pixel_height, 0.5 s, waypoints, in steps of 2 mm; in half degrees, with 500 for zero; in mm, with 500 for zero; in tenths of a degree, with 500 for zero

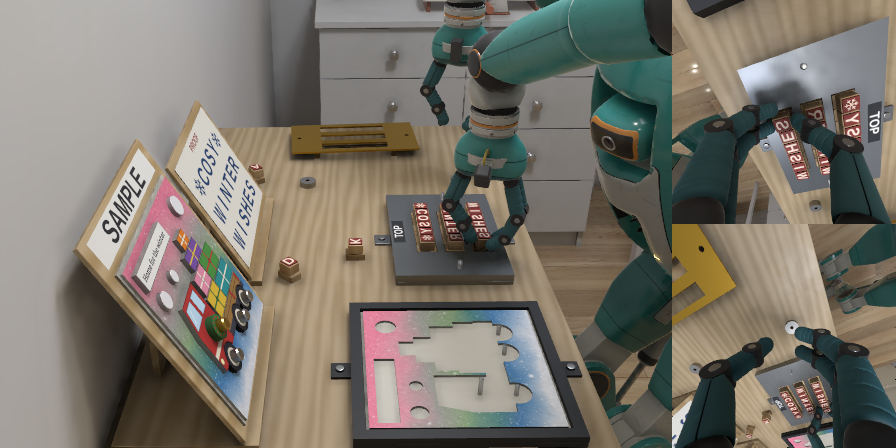R 184 455 1151, -1 100 0, 94 0 -35, 23, tips 0 -20 146, 12 20 146, -12 20 146. L 189 521 899, -1 100 -2, -94 0 35, 14, tips 0 16 146, 12 -15 146, -12 -16 147. Base. Camera 1408, 0 49 87, 100 1 0

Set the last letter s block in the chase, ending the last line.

R456116477500500500588t500452500i500545500m500546500 L482234444500500500504t500502499i500499499m500497500 B500500500
